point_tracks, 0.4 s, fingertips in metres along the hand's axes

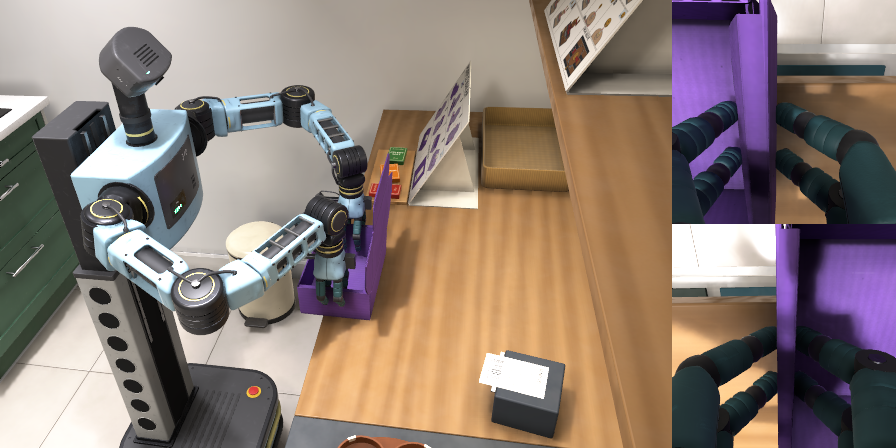R -4 163 1372, 7 82 57, 19 -58 79, 3, tips 19 -8 130, 19 11 130, -19 10 131, -19 -8 131. L 45 33 1584, 6 82 58, 19 -57 79, 21, tips 19 1 129, 19 -37 131, -19 -38 131, -19 0 129. Base. Camera 1838, -6 -82 -58
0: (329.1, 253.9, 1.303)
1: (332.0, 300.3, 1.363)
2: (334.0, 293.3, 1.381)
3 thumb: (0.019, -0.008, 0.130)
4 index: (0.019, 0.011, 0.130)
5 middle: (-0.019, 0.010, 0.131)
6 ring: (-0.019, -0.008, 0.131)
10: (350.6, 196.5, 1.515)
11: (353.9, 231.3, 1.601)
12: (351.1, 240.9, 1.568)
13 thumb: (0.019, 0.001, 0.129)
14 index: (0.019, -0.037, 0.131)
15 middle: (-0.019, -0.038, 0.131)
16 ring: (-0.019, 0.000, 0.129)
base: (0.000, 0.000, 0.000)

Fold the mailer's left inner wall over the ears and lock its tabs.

0: (329.3, 255.8, 1.305)
1: (332.2, 301.5, 1.366)
2: (334.0, 295.4, 1.382)
3 thumb: (0.019, 0.010, 0.121)
4 index: (0.019, -0.022, 0.108)
5 middle: (-0.019, -0.023, 0.109)
6 ring: (-0.019, 0.026, 0.106)
10: (351.1, 196.2, 1.515)
11: (353.8, 232.9, 1.594)
12: (352.1, 238.8, 1.574)
13 thumb: (0.019, -0.007, 0.124)
14 index: (0.019, -0.020, 0.129)
15 middle: (-0.019, -0.021, 0.129)
16 ring: (-0.019, -0.015, 0.120)
